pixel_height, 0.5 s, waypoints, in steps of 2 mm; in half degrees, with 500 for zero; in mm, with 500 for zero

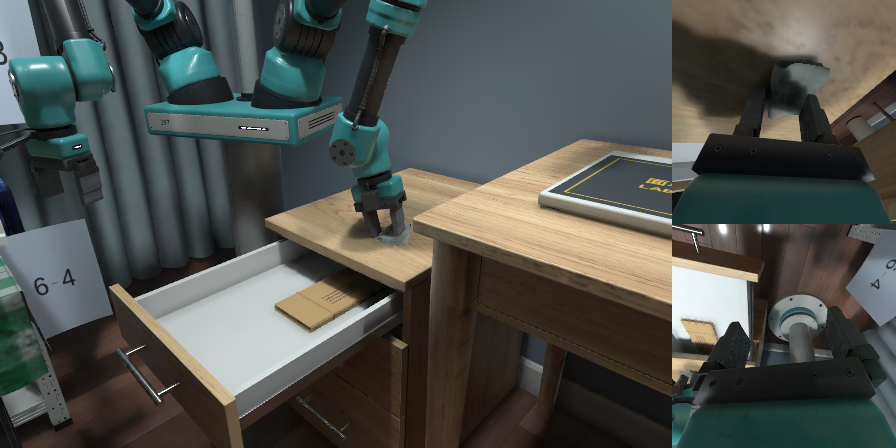R -486 260 775, 0 100 0, -91 0 42, 94. L 93 389 862, 23 97 -12, 85 -26 -45, 44. Camera 1011, -1 40 92, 100 3 0

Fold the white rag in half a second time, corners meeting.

L387231308508500514488
